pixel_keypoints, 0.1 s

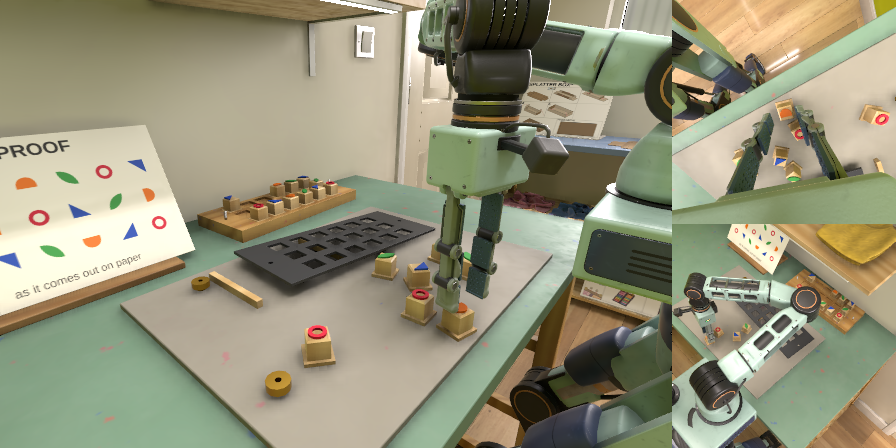R 149 71 453, 1 93 36, -83 21 -52, 41. Base. Camera 301, 0 -93 -36

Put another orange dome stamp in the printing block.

R636451505 B500500500
